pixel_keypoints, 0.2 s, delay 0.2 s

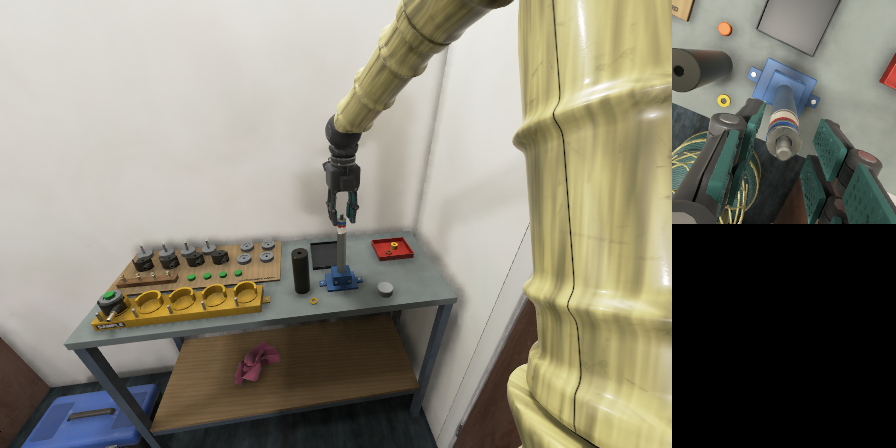R 17 -25 758, -1 86 51, 96 -14 25, 40. Head -25 31. Camera 618, 0 -86 -51

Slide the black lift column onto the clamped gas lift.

R504408476487474472520468483
